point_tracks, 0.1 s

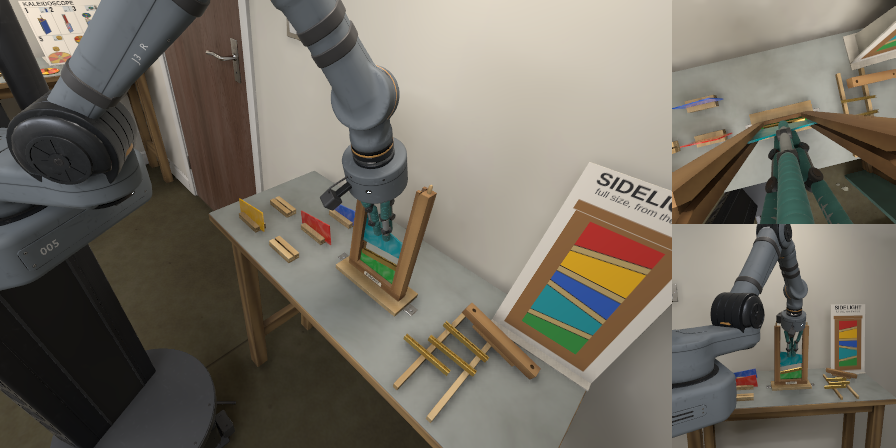R 95 13 676, 19 60 78, 94 11 -31, 11. Base. Camera 591, 7 -77 -63
0: (377.3, 188.2, 0.583)
1: (375.3, 228.7, 0.681)
2: (390.7, 230.5, 0.671)
base: (0.000, 0.000, 0.000)

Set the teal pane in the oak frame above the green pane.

0: (373.0, 199.6, 0.590)
1: (375.8, 235.7, 0.690)
2: (388.9, 237.0, 0.680)
